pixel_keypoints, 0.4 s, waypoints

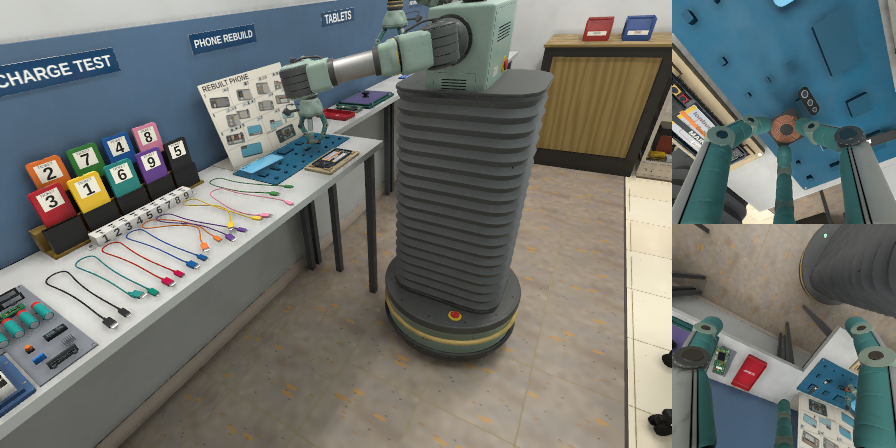R 234 -679 1445, 8 84 54, -54 49 -68, 142, tips 0 -82 147, 71 41 147, -71 41 147. L -83 -320 1357, 7 84 54, -83 -25 49, 33, tips 0 23 147, 22 -12 147, -22 -12 146. Base. Camera 1310, -8 -84 -54

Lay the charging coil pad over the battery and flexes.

R557193500566239500548250500 L489334449488383449497385453t500499500i497501499m503501499 B500500500
